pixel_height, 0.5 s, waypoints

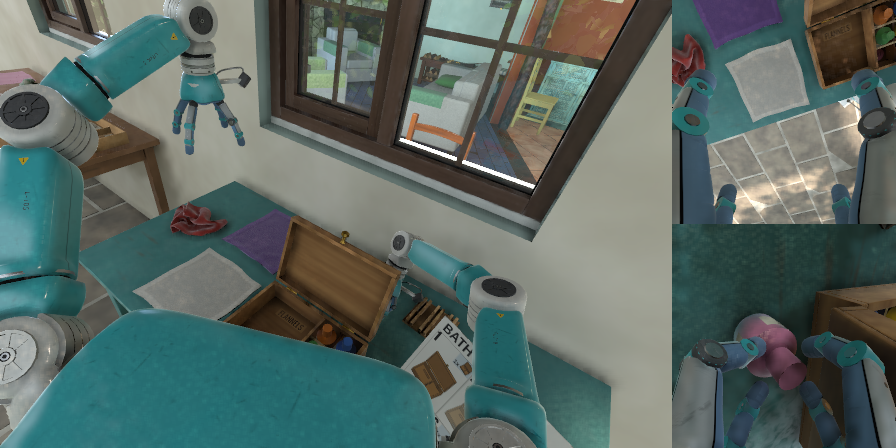R 172 739 567, -34 87 -37, -92 -39 -8, 43, tips 0 -28 124, 28 0 124, 0 28 123, -28 0 123. L -243 305 666, 0 100 0, 98 0 -20, 126, tips 0 73 123, 73 0 123, 0 -73 123, -73 0 123. Base. Camera 811, 6 61 79, 100 -10 0

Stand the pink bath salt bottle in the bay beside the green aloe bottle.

R371312069500500500489t500506499i494500499m500495500r505500500 L207134506 B500500500
